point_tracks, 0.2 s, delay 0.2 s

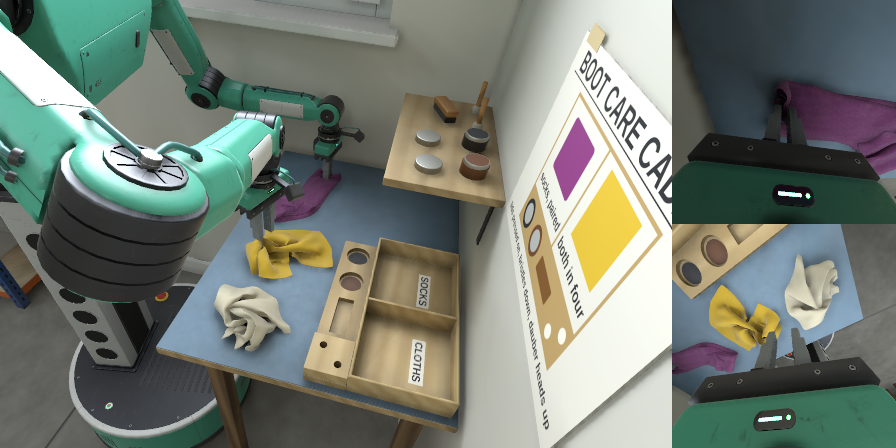R -143 11 780, -7 75 66, -55 52 -66, 22. L -27 -160 1253, -5 77 63, -37 57 -73, 9. Base. Camera 731, 7 -74 -66
0: (259.4, 178.3, 0.702)
1: (269.5, 222.9, 0.794)
2: (255.3, 234.1, 0.767)
10: (328.2, 138.1, 1.177)
11: (324.7, 174.7, 1.243)
12: (328.3, 170.3, 1.264)
base: (0.000, 0.000, 0.000)

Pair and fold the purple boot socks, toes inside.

0: (259.7, 178.2, 0.702)
1: (269.7, 222.8, 0.794)
2: (255.6, 234.0, 0.767)
10: (328.1, 139.0, 1.181)
11: (324.8, 175.2, 1.247)
12: (328.0, 171.3, 1.266)
